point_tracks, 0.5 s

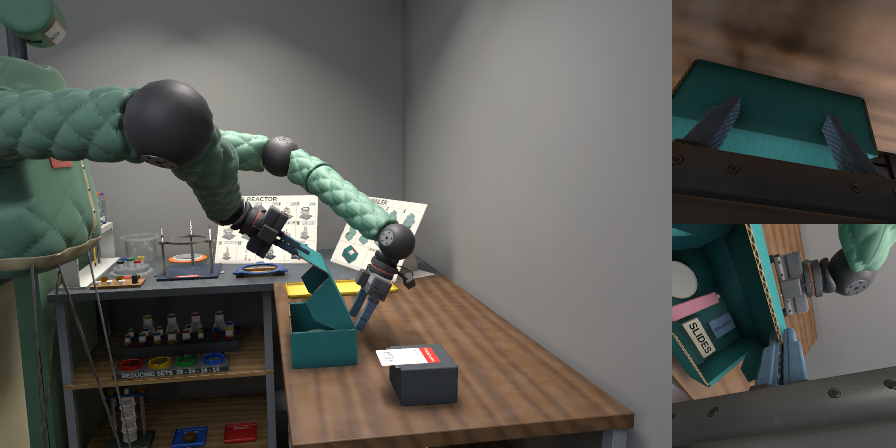R -75 66 1269, 84 51 18, 53 -85 -7, 2. L 51 228 1328, -45 89 9, 11 15 -98, 89. Base. Camera 503, -2 -99 -15
0: (257.4, 225.2, 1.248)
1: (299.8, 255.8, 1.270)
2: (304.9, 247.7, 1.268)
10: (378.8, 273.4, 1.317)
11: (359.6, 324.7, 1.274)
12: (352.8, 310.1, 1.381)
base: (0.000, 0.000, 0.000)

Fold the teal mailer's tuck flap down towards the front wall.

0: (246.8, 252.5, 1.255)
1: (297.7, 265.3, 1.273)
2: (299.3, 256.9, 1.270)
10: (378.8, 273.1, 1.317)
11: (359.6, 324.3, 1.274)
12: (352.8, 309.8, 1.381)
